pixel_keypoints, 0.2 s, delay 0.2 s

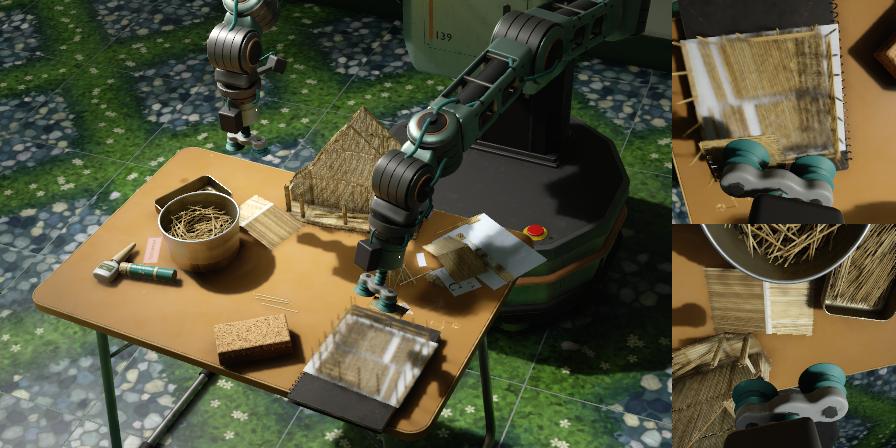R -146 -124 1855, 6 78 63, -89 -25 39, 40. L 57 109 1614, -18 89 42, -63 -43 64, 0. Camera 1193, -6 -78 -63

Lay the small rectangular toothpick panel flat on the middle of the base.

R404295500 L548513501525619499534629499
